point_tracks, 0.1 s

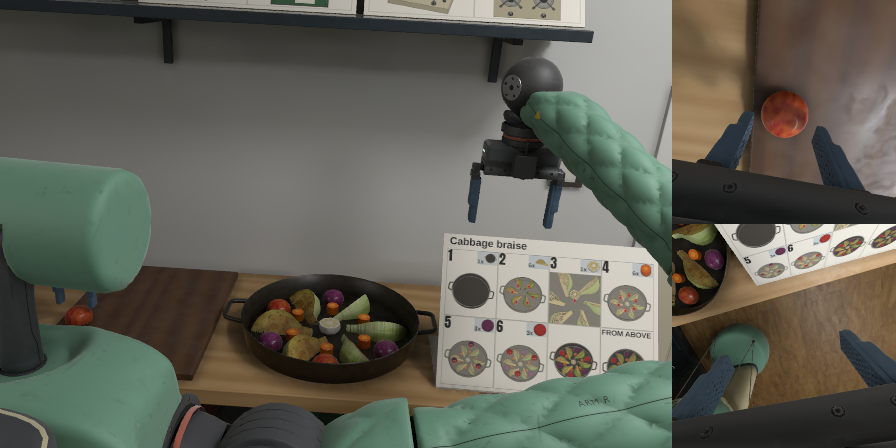R 283 -11 976, -5 93 36, 99 8 -6, 110. L -552 160 1279, -5 93 36, 99 10 -11, 61. Camera 705, 5 -93 -36
0: (521.4, 143.8, 0.934)
1: (468.9, 213.0, 0.981)
2: (550.1, 219.5, 0.972)
10: (69.6, 246.4, 1.236)
11: (93.6, 300.4, 1.275)
12: (57.5, 295.9, 1.284)

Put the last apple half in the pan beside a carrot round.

0: (521.3, 143.6, 0.933)
1: (468.7, 212.8, 0.980)
2: (549.9, 219.3, 0.972)
10: (70.3, 249.1, 1.238)
11: (95.4, 303.1, 1.276)
12: (56.8, 298.3, 1.286)
